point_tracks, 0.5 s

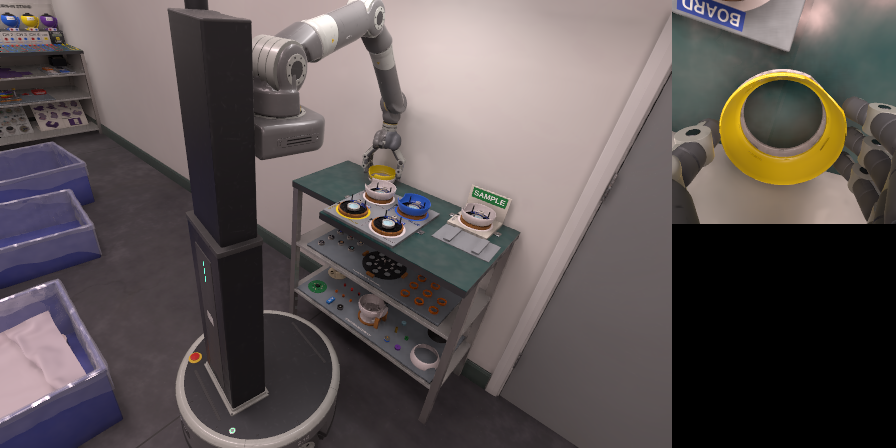R 198 -231 1577, -8 84 53, -89 -30 34, 114, tips 0 -71 176, 30 62 178, 0 66 178, -30 63 178. Base. Camera 674, 9 -84 -53
0: (386.1, 141.6, 1.513)
1: (396.6, 172.7, 1.554)
2: (367.2, 164.8, 1.600)
3: (0.000, -0.071, 0.176)
4: (0.030, 0.062, 0.178)
5: (0.000, 0.066, 0.178)
6: (-0.030, 0.063, 0.178)
base: (0.000, 0.000, 0.000)

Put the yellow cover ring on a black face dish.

0: (386.0, 134.4, 1.476)
1: (394.1, 166.4, 1.517)
2: (368.8, 158.6, 1.564)
3: (0.000, -0.064, 0.176)
4: (0.030, 0.059, 0.178)
5: (0.000, 0.058, 0.178)
6: (-0.030, 0.060, 0.178)
